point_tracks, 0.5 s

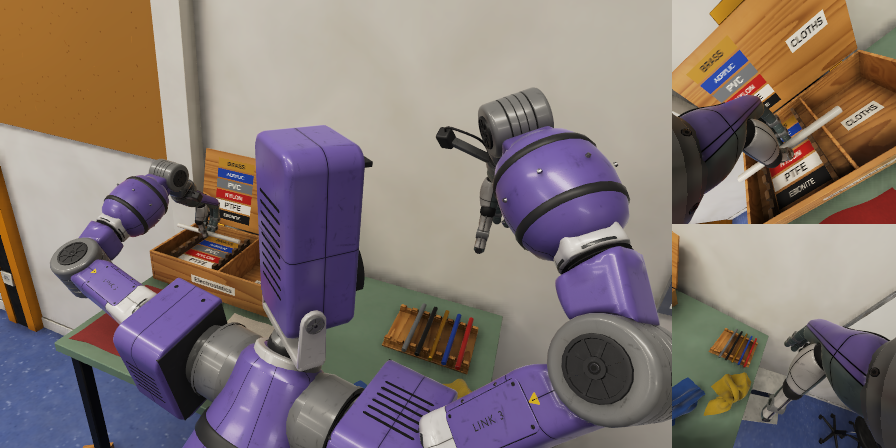R 244 11 733, -7 89 45, 54 -35 77, 96, tips 15 -12 123, 21 106 124, 4 106 125, -13 107 122. L -349 22 1276, -7 89 45, -45 38 -81, 6, tips 15 -36 124, 21 -57 126, 4 -57 126, -13 -56 122. Base. Camera 787, 6 -89 -46
0: (508.4, 157.4, 0.679)
1: (479.2, 244.5, 0.689)
2: (500.3, 217.5, 0.777)
3: (0.015, -0.012, 0.123)
4: (0.021, 0.106, 0.124)
5: (0.004, 0.106, 0.125)
6: (-0.013, 0.107, 0.122)
10: (204.4, 190.5, 1.222)
11: (203.8, 232.9, 1.266)
12: (210.3, 229.1, 1.287)
13: (0.015, -0.036, 0.124)
14: (0.021, -0.057, 0.126)
15: (0.004, -0.057, 0.126)
16: (-0.013, -0.056, 0.122)
base: (0.000, 0.000, 0.000)

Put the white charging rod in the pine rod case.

0: (508.4, 157.3, 0.678)
1: (479.3, 244.5, 0.688)
2: (500.4, 217.5, 0.777)
10: (192.0, 200.5, 1.245)
11: (192.6, 241.3, 1.291)
12: (197.2, 238.3, 1.308)
13: (0.014, -0.051, 0.118)
14: (0.020, -0.049, 0.122)
15: (0.005, -0.053, 0.124)
16: (-0.012, -0.054, 0.121)
